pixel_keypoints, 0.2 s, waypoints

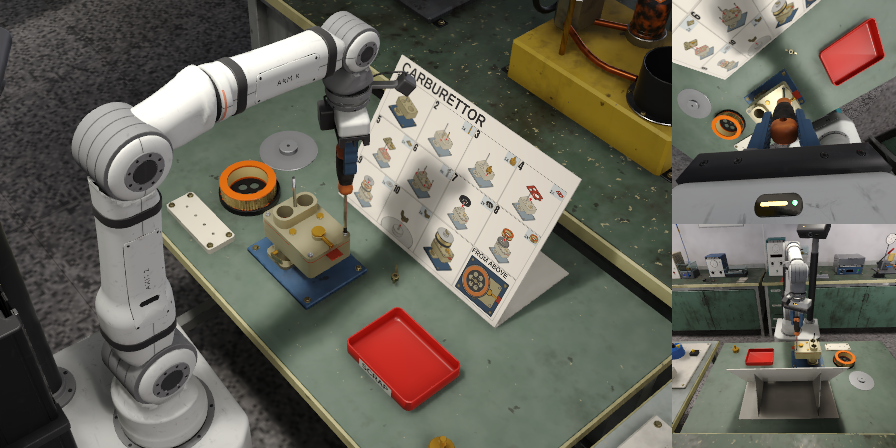R 19 -104 1478, 0 69 73, 17 72 -68, 31. Base. Camera 1292, 0 -68 -73

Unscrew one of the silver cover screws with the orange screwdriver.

R512313502507396494516406510 B500500500
